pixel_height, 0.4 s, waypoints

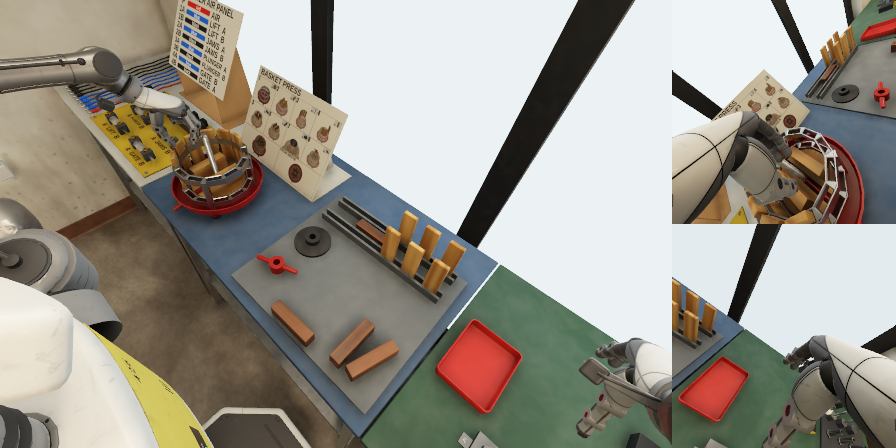R 377 477 111, 0 100 0, 71 0 70, 104, tips 9 -10 133, 25 112 135, 7 113 135, -11 113 131. L -400 541 732, 1 100 0, -94 1 -35, 33, tips 15 -26 134, 25 -75 136, 7 -75 135, -11 -45 67. Base. Camera 782, 3 77 64, 100 -3 0

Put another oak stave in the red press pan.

R595387305500500500500 L231158229500488500502t500501500i500500500m500500500r500502504 B500500500
